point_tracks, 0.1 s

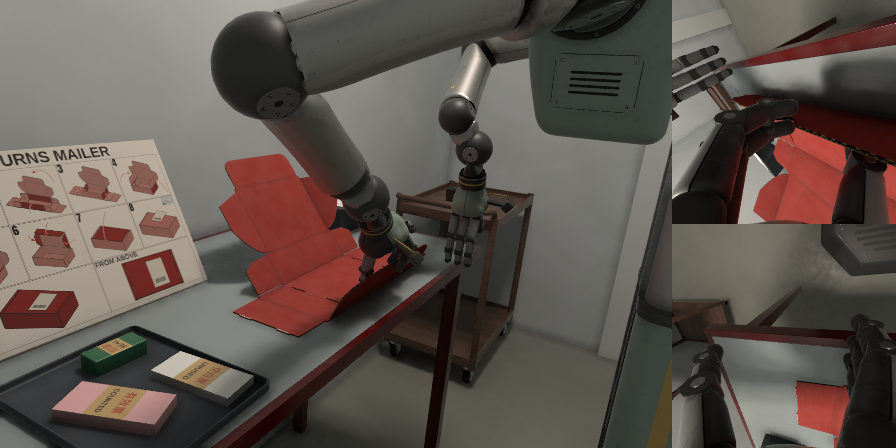R 312 43 1197, 8 87 49, -53 45 -72, 126, tips 0 -76 145, 23 74 146, 0 74 146, -23 74 147. L 111 70 1008, 27 48 83, -74 66 -14, 57, tips 0 78 144, 23 4 138, 0 4 139, -23 -74 147. Base. Camera 407, 6 -96 -28
0: (470.5, 195.4, 1.138)
1: (478.1, 226.8, 1.249)
2: (457.1, 256.8, 1.144)
3: (0.000, -0.076, 0.145)
4: (0.023, 0.074, 0.146)
5: (0.000, 0.074, 0.146)
6: (-0.023, 0.074, 0.147)
10: (379.0, 230.1, 0.908)
11: (377.1, 271.6, 1.002)
12: (405.2, 245.4, 1.013)
13: (0.000, 0.078, 0.144)
14: (0.023, 0.004, 0.138)
15: (0.000, 0.004, 0.139)
16: (-0.023, -0.074, 0.147)
base: (0.000, 0.000, 0.000)

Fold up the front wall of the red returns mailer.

0: (470.1, 195.1, 1.138)
1: (477.8, 226.6, 1.249)
2: (456.7, 256.5, 1.144)
3: (0.000, -0.075, 0.145)
10: (368.5, 233.9, 0.915)
11: (372.9, 277.5, 1.006)
12: (397.7, 245.4, 1.021)
13: (0.000, 0.093, 0.135)
14: (0.023, 0.004, 0.137)
15: (0.000, 0.013, 0.135)
